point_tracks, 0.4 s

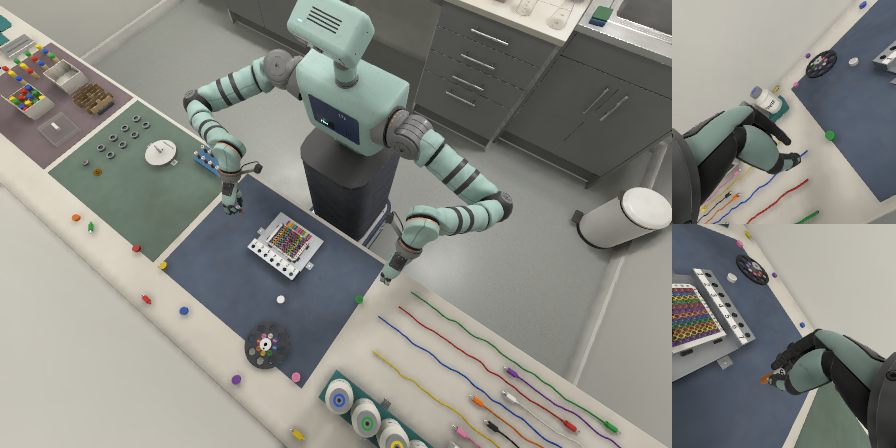R -320 -55 986, 3 37 93, -35 88 -33, 6, tips 13 29 104, 20 45 105, 5 50 105. L 141 138 828, 2 38 92, 52 -79 32, 7, tips 13 -25 104, 13 -53 106, 6 -37 62. Base. Camera 1012, -2 -38 -92
0: (223.9, 189.2, 0.874)
1: (239.4, 203.0, 0.990)
2: (235.8, 209.8, 0.981)
3: (0.013, 0.029, 0.104)
4: (0.020, 0.045, 0.105)
5: (0.005, 0.050, 0.105)
10: (393.2, 261.6, 0.717)
11: (388.5, 268.8, 0.833)
12: (383.9, 277.2, 0.824)
13: (0.013, -0.025, 0.104)
14: (0.013, -0.053, 0.106)
15: (0.006, -0.037, 0.062)
base: (0.000, 0.000, 0.000)

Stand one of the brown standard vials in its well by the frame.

0: (234.4, 216.6, 0.844)
1: (249.5, 228.3, 0.959)
2: (245.8, 233.5, 0.953)
3: (0.013, 0.034, 0.103)
4: (0.020, 0.044, 0.104)
5: (0.005, 0.046, 0.104)
10: (393.5, 261.7, 0.717)
11: (388.7, 269.0, 0.833)
12: (384.1, 277.4, 0.824)
14: (0.012, -0.053, 0.105)
15: (0.006, -0.037, 0.063)
